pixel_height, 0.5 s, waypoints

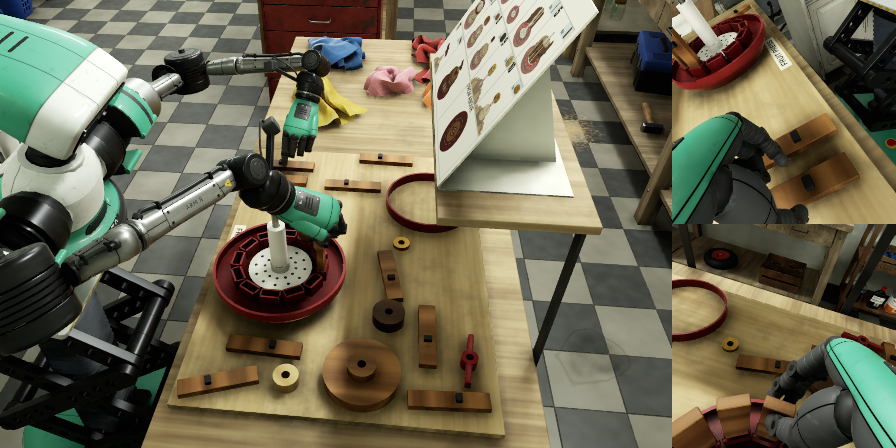R -31 663 747, 2 91 42, 99 5 -16, 7, tips 15 33 124, 24 55 126, 6 56 125, -10 43 56, -22 42 51. L -123 776 1136, -23 97 3, 13 0 99, 25, tips 15 -19 124, 15 -75 126, 6 -43 74, -10 -40 66, -22 -39 59. Base. Camera 826, -1 66 75, 100 1 0

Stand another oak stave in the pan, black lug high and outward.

R320227162500500500493t502517494i498490496m500493497r500500500l500500500 L287162025500501500499t500500500i500501500m500500500r500501501l500500500 B500500500
